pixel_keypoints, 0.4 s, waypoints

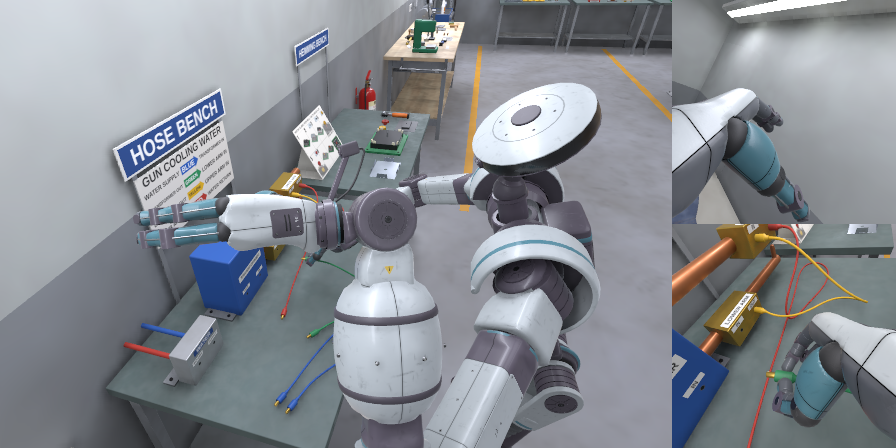R -96 134 1478, -60 71 38, 17 -35 92, 3, tips 25 40 133, 27 71 136, 9 56 79. L -191 -6 556, -86 4 50, 50 -11 86, 119, tips 21 14 152, 30 -130 154, 6 -130 154. Base. Camera 1058, -4 -82 -57

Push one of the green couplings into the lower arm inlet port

R478513549459544556460543549t503521489i504480488m500500500 L427486499 B500500500
